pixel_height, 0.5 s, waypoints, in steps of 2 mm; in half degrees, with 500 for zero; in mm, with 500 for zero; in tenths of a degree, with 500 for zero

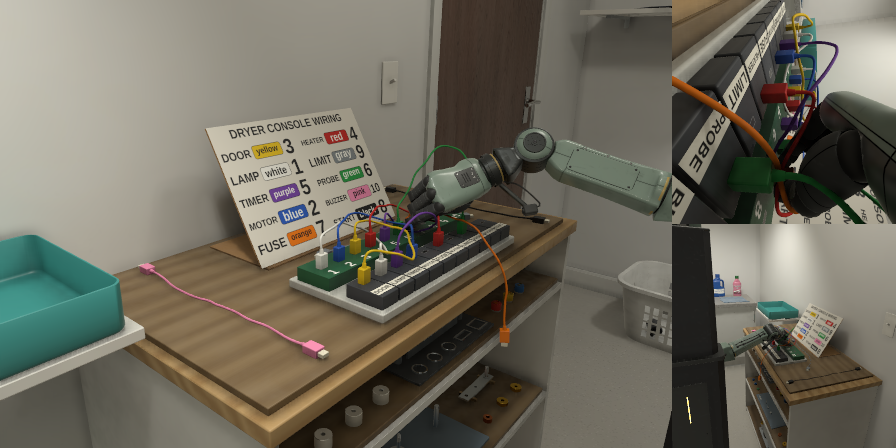R 156 348 1039, -59 66 46, -71 -16 -68, 0, tips 12 43 147, 21 71 150, 8 54 76, -13 51 67. Base. Camera 1267, 0 32 95, 100 0 0

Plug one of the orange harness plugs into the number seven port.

R414220461500500499506t508493501i500505500m500499509r500499510 B500500500
